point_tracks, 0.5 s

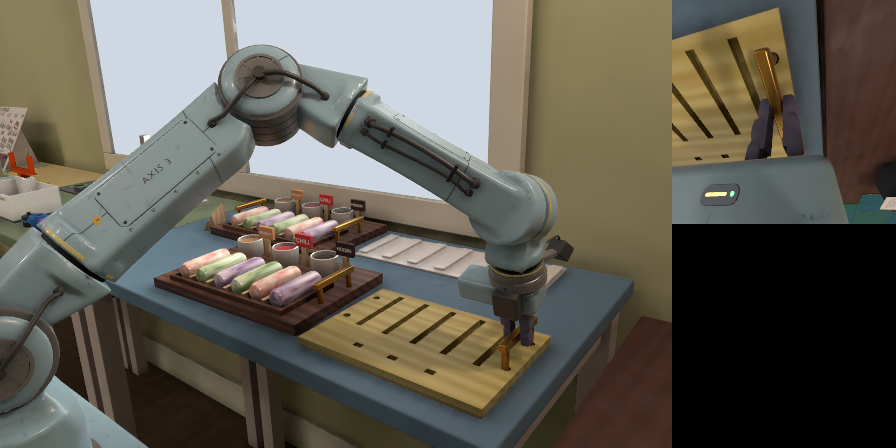R 248 147 735, 22 86 46, 76 15 -64, 11. Base. Camera 415, -5 -96 -29
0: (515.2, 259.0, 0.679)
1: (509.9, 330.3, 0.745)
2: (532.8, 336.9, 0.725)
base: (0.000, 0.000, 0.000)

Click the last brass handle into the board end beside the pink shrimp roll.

0: (514.2, 245.6, 0.675)
1: (513.0, 319.6, 0.737)
2: (527.6, 323.6, 0.724)
